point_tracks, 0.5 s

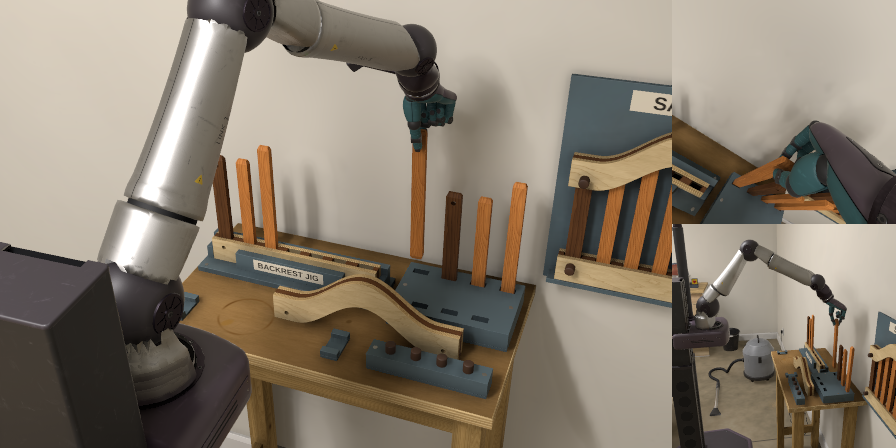R 146 -144 1397, 3 84 54, 38 -51 77, 0, tips 15 36 124, 16 58 125, 7 44 66, -9 41 58, -21 40 53. Base. Camera 1761, -2 -84 -54
0: (421.1, 74.9, 1.332)
1: (417.1, 142.4, 1.390)
2: (420.6, 137.4, 1.405)
3: (0.015, 0.036, 0.124)
4: (0.016, 0.058, 0.125)
5: (0.007, 0.044, 0.066)
6: (-0.009, 0.041, 0.058)
7: (-0.021, 0.040, 0.053)
base: (0.000, 0.000, 0.000)

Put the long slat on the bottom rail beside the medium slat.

0: (360.4, 68.1, 1.338)
1: (358.3, 135.8, 1.394)
2: (362.5, 131.1, 1.410)
3: (0.016, 0.051, 0.119)
4: (0.018, 0.043, 0.120)
5: (0.007, 0.044, 0.063)
6: (-0.010, 0.041, 0.057)
7: (-0.022, 0.042, 0.051)
